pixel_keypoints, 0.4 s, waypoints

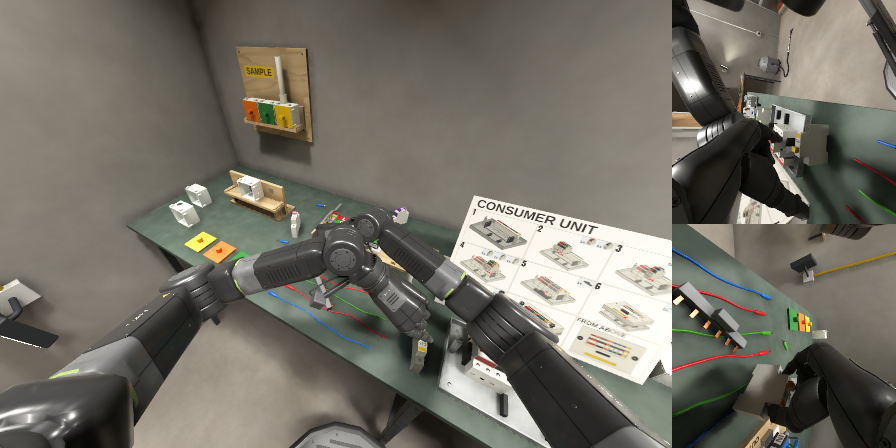R -31 75 684, -9 26 96, -99 10 -12, 25, tips 15 19 124, 15 73 125, 7 43 65, -10 41 58, -21 40 53. L 154 196 473, 49 43 76, -52 -55 65, 64, tips 15 8 124, 15 -99 126, 6 -44 74, -10 -40 66, -21 -39 60. Base. Head 10 39. Camera 571, 0 -76 -65

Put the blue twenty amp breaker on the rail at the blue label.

R491522495493533495484534497t501515498i502485497m500502497r499503497l500502497 L554625500t500500500i500498500m500500500r500500500l500500499 B500500500 E500500
